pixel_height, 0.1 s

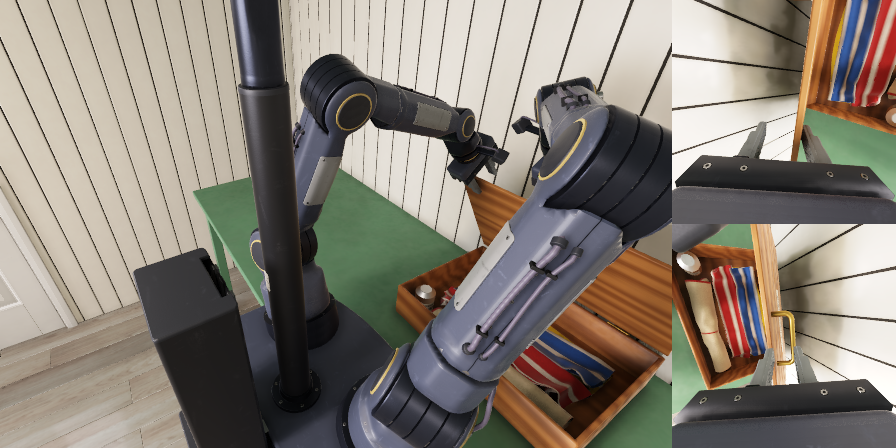R 446 348 633, 42 87 27, 73 -50 46, 27. L 365 403 816, 57 74 35, -63 67 -39, 49. Base. Camera 794, 0 55 84, 100 1 0

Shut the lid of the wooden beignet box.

L480182385500500500499 B500500500
